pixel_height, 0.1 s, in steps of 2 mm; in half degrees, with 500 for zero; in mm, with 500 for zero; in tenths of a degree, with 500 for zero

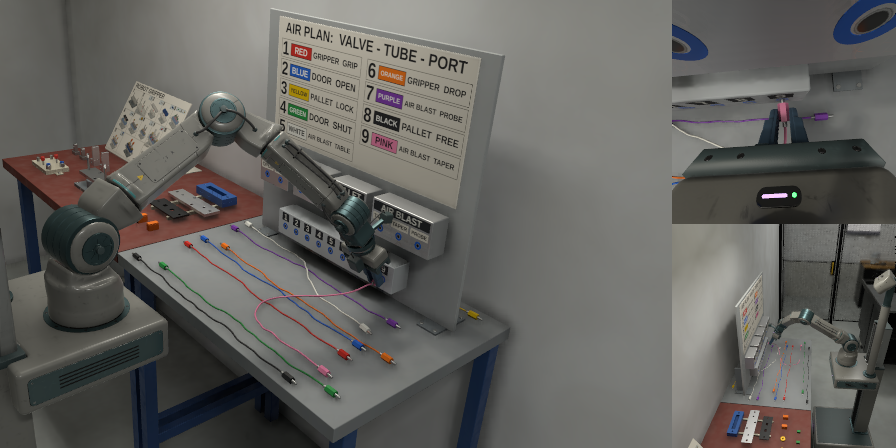R 156 742 1390, 36 87 33, 68 0 -74, 15. Base. Camera 1686, 3 40 92, 100 -8 0

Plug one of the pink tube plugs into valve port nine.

R377277472501500499485 B500500500
